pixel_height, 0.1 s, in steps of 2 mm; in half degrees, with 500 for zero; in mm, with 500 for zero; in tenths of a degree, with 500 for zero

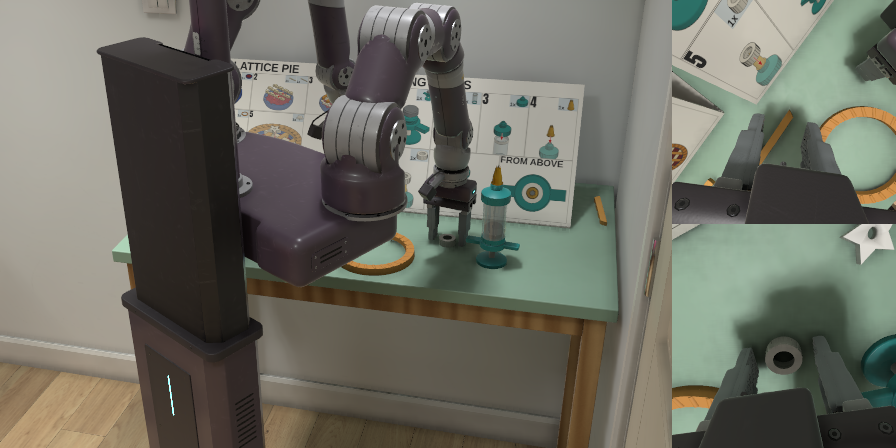R 209 861 1561, -1 100 -2, 89 0 -45, 54. L 64 729 1653, 33 92 21, 22 14 -96, 37. Base. Camera 1679, -1 47 88, 100 2 0

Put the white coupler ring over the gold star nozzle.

R447237407501501500473 L374159475 B500500500
